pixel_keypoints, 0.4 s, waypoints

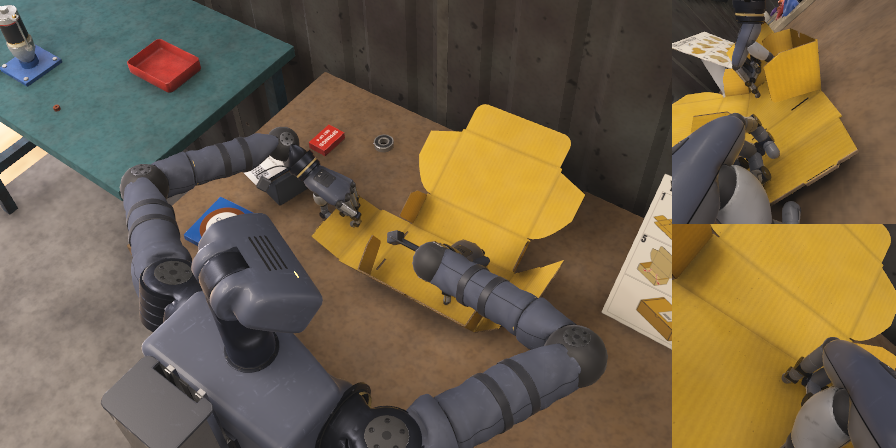R 251 108 1643, 12 60 79, 63 -66 40, 60, tips 5 -10 122, 14 85 128, 7 45 63, -10 43 56, -22 42 51. L 18 1 1769, 33 73 59, -74 -19 65, 29, tips 16 -16 107, 16 -78 108, 6 -44 74, -10 -40 66, -22 -39 59. Base. Camera 1370, -9 -63 -77

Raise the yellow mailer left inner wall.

R623537511612604512631572508t509521505i502495500m500499501r500500500l501499501 L503437482513497482528503484t500500499i499500500m500500500r500500500l501500500 B500500500
